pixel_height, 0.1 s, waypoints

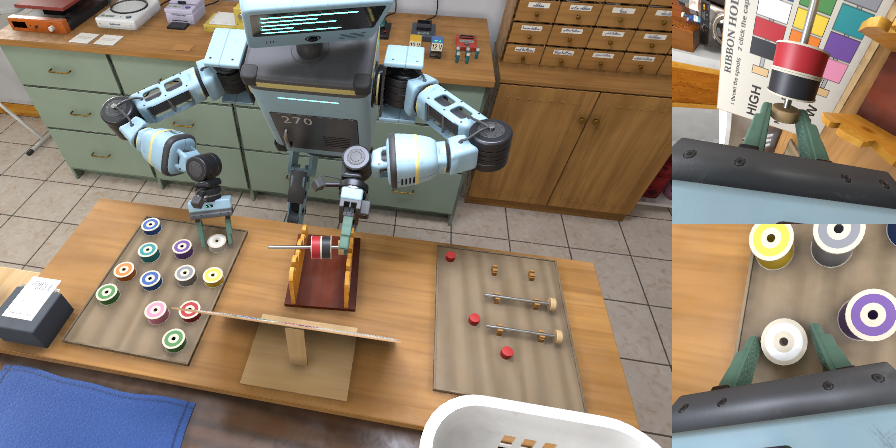R -335 926 807, 8 86 -50, -99 -1 -17, 62. L 16 749 635, -16 40 -90, -1 91 41, 30. Base. Camera 955, 0 73 68, 100 0 0

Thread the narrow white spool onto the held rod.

R216240030500500499456 L343245206501500499470 B500500500
